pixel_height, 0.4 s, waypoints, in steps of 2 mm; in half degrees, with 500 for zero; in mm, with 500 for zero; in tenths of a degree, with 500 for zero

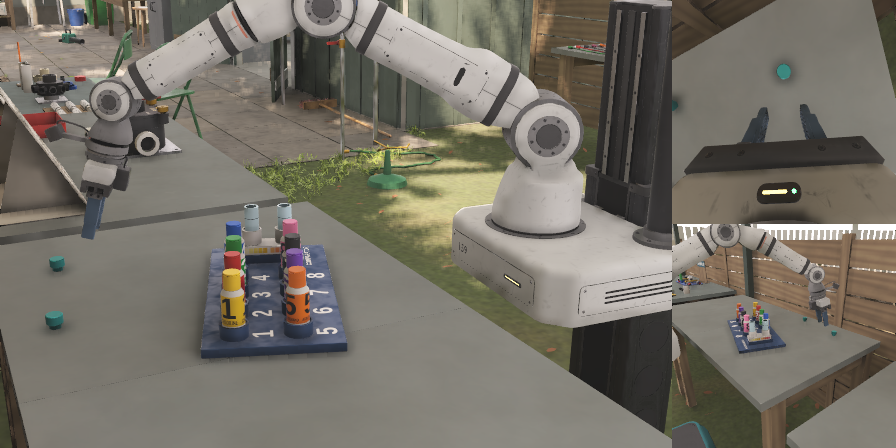R -418 464 1378, -26 96 -3, -10 1 99, 45. Base. Camera 1383, 0 32 95, 100 1 0

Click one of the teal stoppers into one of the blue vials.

R055243444500500505500 B500500500
